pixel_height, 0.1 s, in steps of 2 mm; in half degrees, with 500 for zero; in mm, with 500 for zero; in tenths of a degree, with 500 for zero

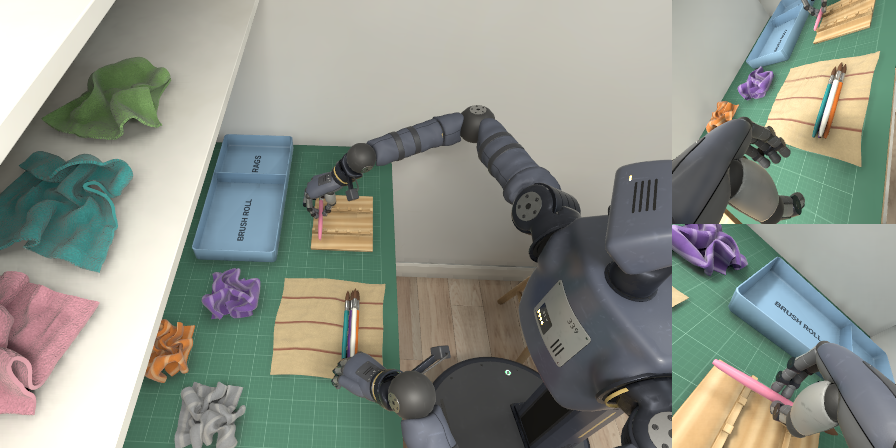R -41 1003 854, 0 100 0, -100 0 5, 7, tips 15 36 124, 24 57 125, 7 58 125, -9 41 58, -22 41 53. L 59 936 346, 0 100 0, 68 0 -74, 45, tips 15 -17 124, 21 -77 126, 4 -77 125, -12 -78 122, -28 -80 109. Base. Camera 1840, 0 78 63, 100 0 0

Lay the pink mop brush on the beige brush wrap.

R321215425500500496493t501510497i499495498m500496498r499501499l500501498 L364384452500500500501t500500500i500499500m500500500r500500500
